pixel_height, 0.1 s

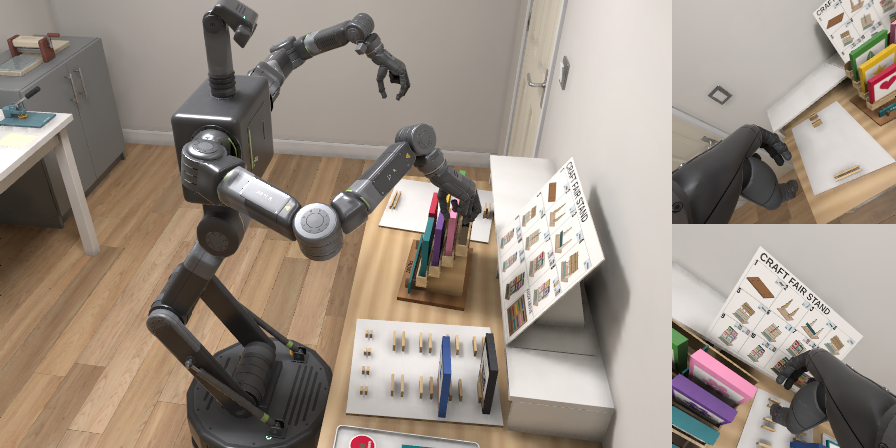R 275 822 1215, 1 100 0, 97 -1 -23, 28, tips 15 25 124, 24 68 125, 6 68 125, -10 40 66, -22 39 59. L 164 768 1806, 0 100 0, -98 0 18, 28, tips 15 -25 124, 23 -68 125, 6 -68 125, -10 -40 66, -21 -39 59. Base. Camera 1128, -1 57 82, 100 1 0

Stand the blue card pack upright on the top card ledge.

R454236286500497500500t500500500i500500500m500500500r500500499l500500500 L391094359500500500501t500500500m500499500r500500499l500500500 B500500500
